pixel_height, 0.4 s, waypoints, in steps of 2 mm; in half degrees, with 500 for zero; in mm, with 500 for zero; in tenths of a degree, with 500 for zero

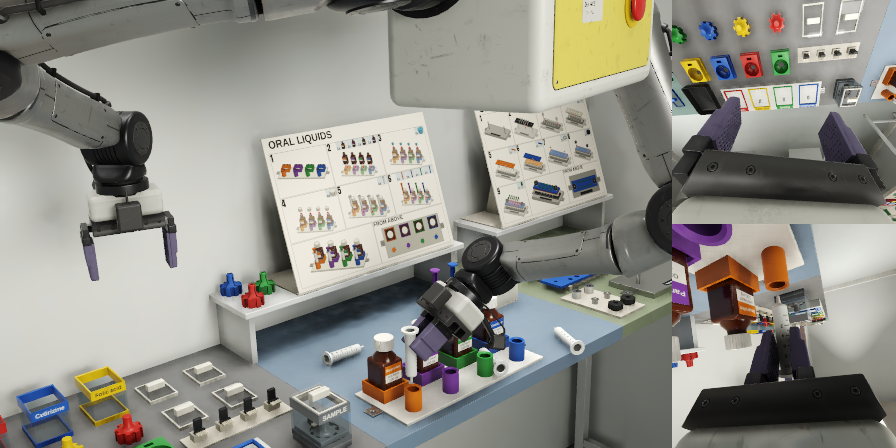R 102 522 1086, -72 63 -29, 38 1 -92, 17. L -299 327 985, 0 100 0, 93 0 37, 94. Base. Camera 1486, -1 28 96, 100 5 0

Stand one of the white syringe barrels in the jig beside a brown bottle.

R418348479500500500483 L132261579 B500500500
